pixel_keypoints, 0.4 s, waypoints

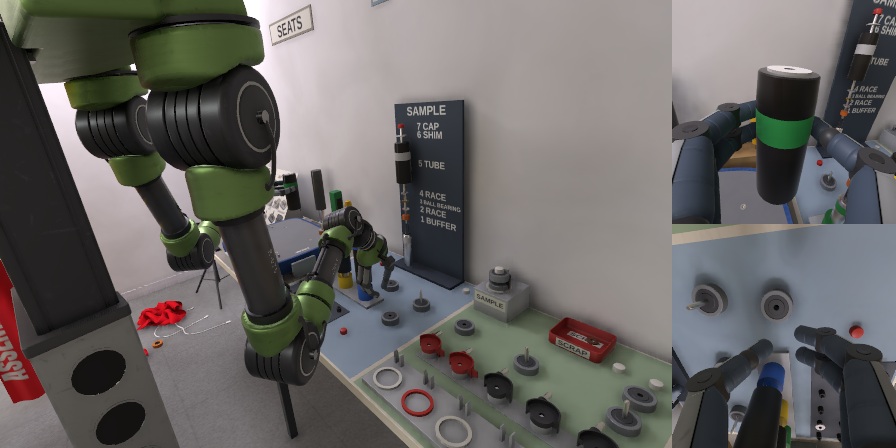R 116 173 984, 19 89 41, -79 39 -47, 21, tips 0 -19 146, 12 18 146, -12 18 146. L -164 -133 1304, 92 -23 31, 36 28 -89, 41, tips 0 29 145, 12 -29 146, -12 -29 146. Base. Camera 624, -12 -93 -34

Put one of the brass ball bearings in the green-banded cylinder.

R480532590491581587481592573t500499499i500500500m500501500 L421454500455445505452441495t500463485i500534486m500534485 B500500500
